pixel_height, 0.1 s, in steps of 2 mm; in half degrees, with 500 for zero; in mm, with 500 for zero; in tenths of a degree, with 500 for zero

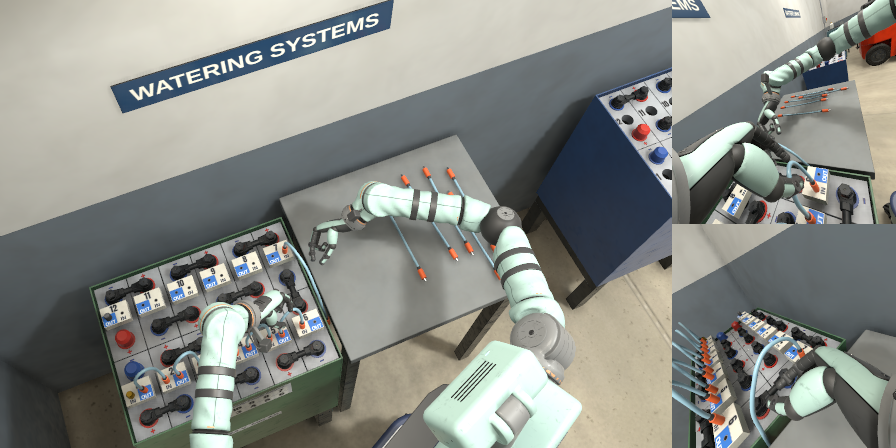R -14 1431 613, -29 45 -84, -80 37 47, 5, tips 12 27 104, 13 52 105, 6 37 63. L -80 1354 444, 36 93 -9, -39 7 -92, 14, tips 12 -21 104, 13 -58 106, 6 -37 63. Base. Camera 2394, 2 90 44, 100 -2 0

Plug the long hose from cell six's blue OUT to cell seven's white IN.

R325272470496510492499t500500500i499501500m500499500 L285317521500500500501t500500501i500500500m500500500 B500500500
